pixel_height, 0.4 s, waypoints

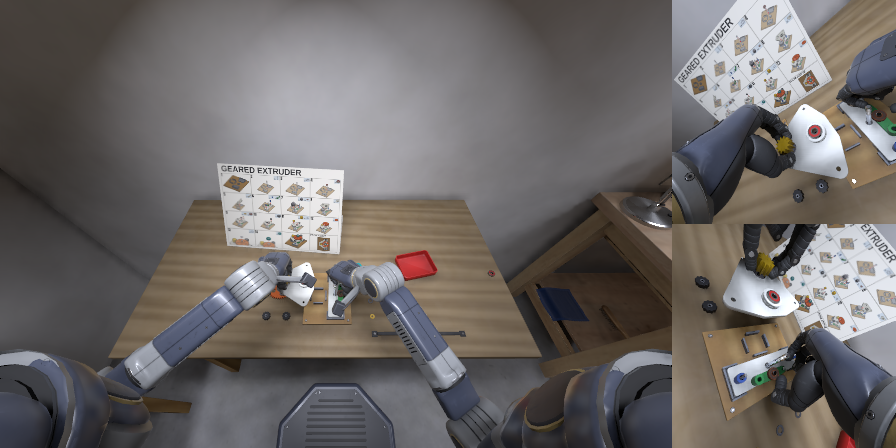R 15 670 305, 0 100 0, -65 0 76, 14, tips 17 27 106, 17 68 107, 6 44 74, -10 40 66, -21 39 59. L -141 607 303, 0 100 0, 1 0 -100, 20, tips 15 -29 124, 23 -64 125, 6 -63 126, -10 -43 56, -22 -41 51. Base. Head 0 50. Camera 734, 0 77 64, 100 0 0

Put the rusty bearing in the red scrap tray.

R340288064500500500499t500500500i500499500m500500500r500500500l500500500 L285279128500500500485t502474490i498514495m500513495r500501500l500500500 B500500500
